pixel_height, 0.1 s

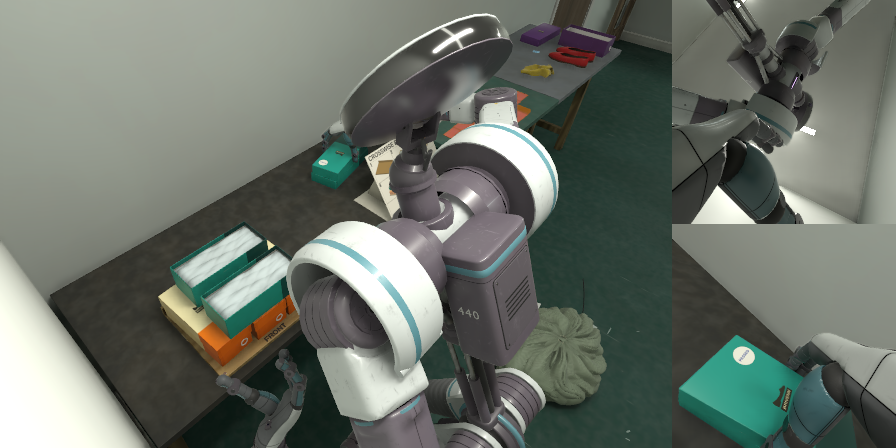R 22 1026 1453, 0 100 0, -88 0 48, 108, tips 23 -4 154, 30 125 154, 6 125 154. L -151 795 421, -51 -82 27, -85 52 -3, 119, tips 21 14 152, 30 -130 154, 6 -130 154. Base. Camera 1100, 0 70 72, 100 0 0

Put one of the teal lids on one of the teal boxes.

R340152074500500500483t502515502i500493501m500497500 Lt500500500i500500500m500500500 B500500500
